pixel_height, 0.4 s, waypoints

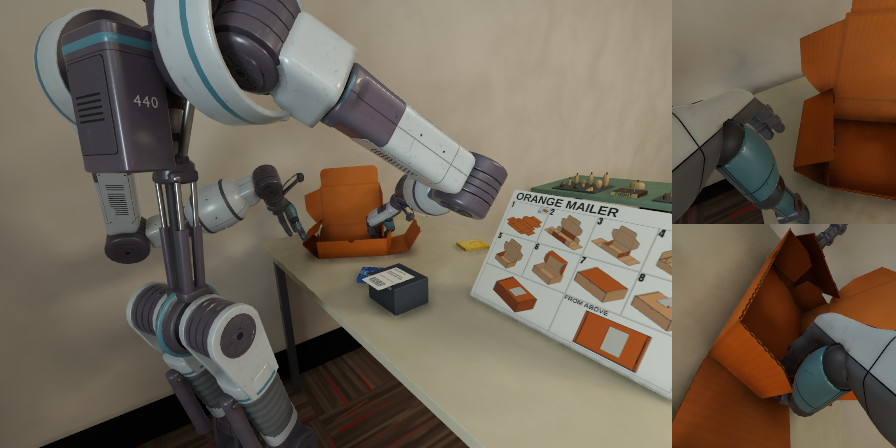R 139 450 1242, 12 88 46, -97 0 24, 0, tips 19 47 152, 32 64 153, 6 65 153. L -170 372 1154, 36 93 7, 40 -9 -91, 109, tips 21 7 153, 30 -122 154, 5 -123 155. Base. Camera 481, -3 29 96, 100 9 0

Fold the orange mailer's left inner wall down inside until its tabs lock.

R382242011498500500500t506529488i496485493m501489495 L297233100500500501499t500500500i500500500m500501500 B500500500
